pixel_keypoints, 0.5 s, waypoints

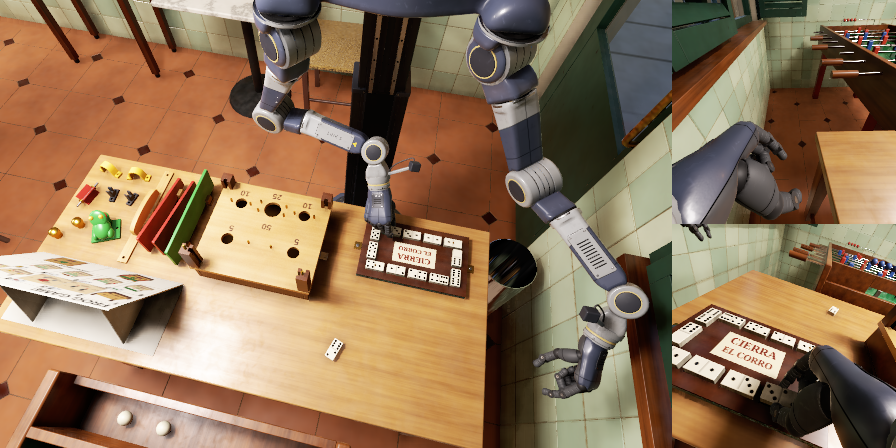R 161 14 1109, 34 53 77, -24 85 -48, 9, tips 15 31 124, 15 65 125, 7 45 63, -10 43 55, -22 42 50. L 458 337 849, -58 43 69, -8 -87 48, 26, tips 15 -18 124, 15 -76 126, 6 -43 74, -10 -41 66, -21 -39 60. Base. Camera 1789, 2 -48 -88

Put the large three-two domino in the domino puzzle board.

R542471505554501501554510505t501514496i502486496m500500500r500500500l500500500 L762712500702712498708740502t500500500i500500500m500500500r500500500l500500501 B500500500
